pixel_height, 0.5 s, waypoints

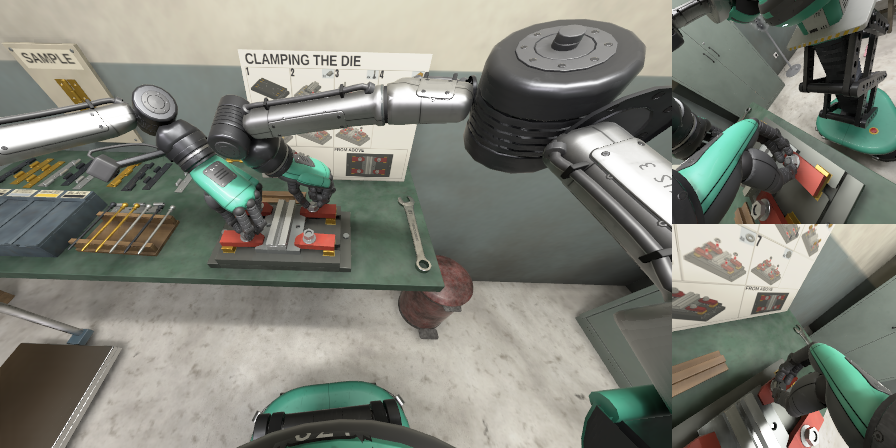R -49 343 352, 0 100 0, 89 0 45, 10, tips 17 35 124, 23 59 124, 6 62 125, -10 42 58, -22 41 52. L -173 342 273, 1 100 0, -89 1 46, 11, tips 19 -34 124, 24 -61 125, 5 -58 124, -10 -43 56, -22 -42 51. Base. Camera 427, 1 76 65, 100 -1 0

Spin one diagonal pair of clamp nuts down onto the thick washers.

R311201084500500500499t500500500i500501500m500501500r500500500l500500499 L244229083500500501501t500501500i500500500m500499500r500500500l500500500 B500500500
